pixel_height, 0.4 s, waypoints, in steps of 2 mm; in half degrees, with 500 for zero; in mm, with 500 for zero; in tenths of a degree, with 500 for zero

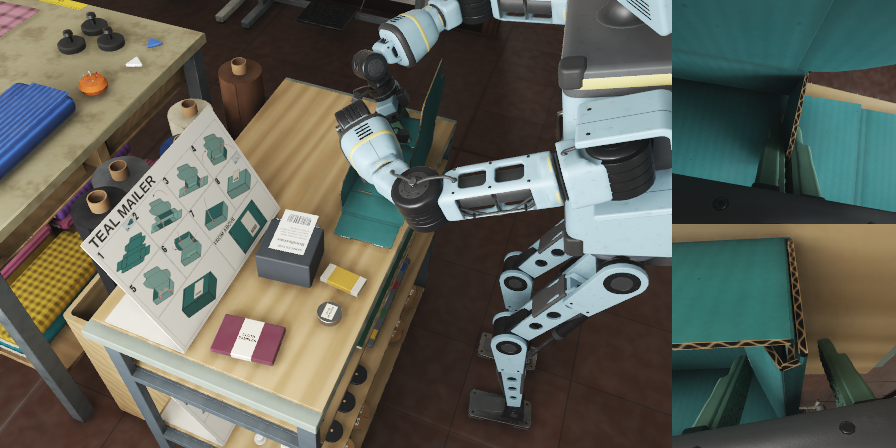R 185 1032 1235, 50 85 -16, 17 9 98, 59. L 135 1036 1022, 46 87 -20, -39 -1 -92, 2. Base. Camera 1895, 0 75 66, 100 0 0

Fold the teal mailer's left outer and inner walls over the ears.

R413132431509515494499 L392192425498499501498 B500500500
